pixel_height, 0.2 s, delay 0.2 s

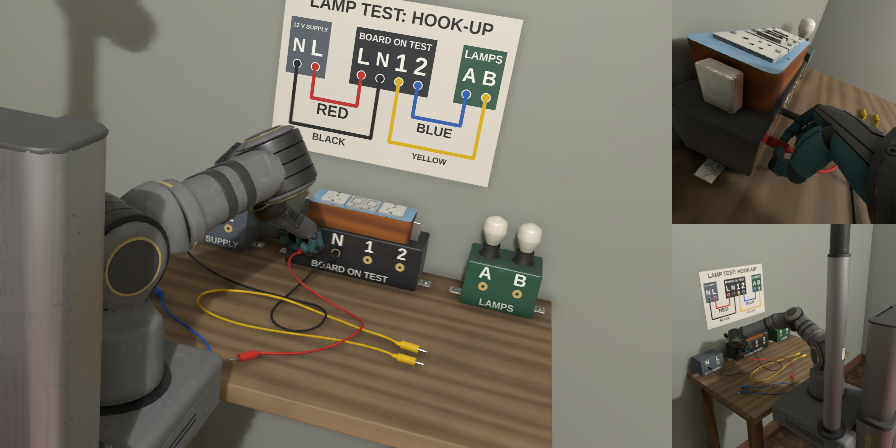R 14 561 1320, 11 90 43, 95 4 -31, 2, tips 15 27 91, 15 47 92, 6 38 52. Base. Camera 596, 5 35 93, 99 -13 0

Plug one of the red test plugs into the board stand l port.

R301251038500500500508t500493500i499509500m500500500 B500500500
